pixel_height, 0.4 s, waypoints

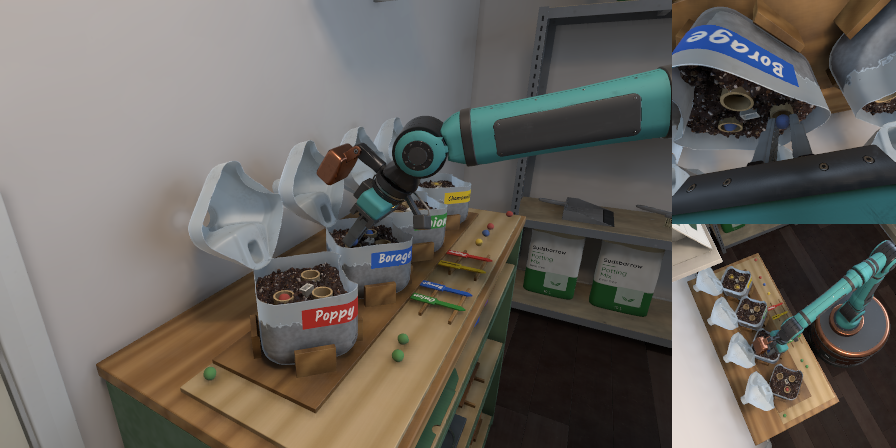R 27 303 717, -49 82 30, -52 0 -85, 17. Camera 436, -1 36 93, 100 2 0

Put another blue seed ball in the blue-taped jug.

R353236133500500500512
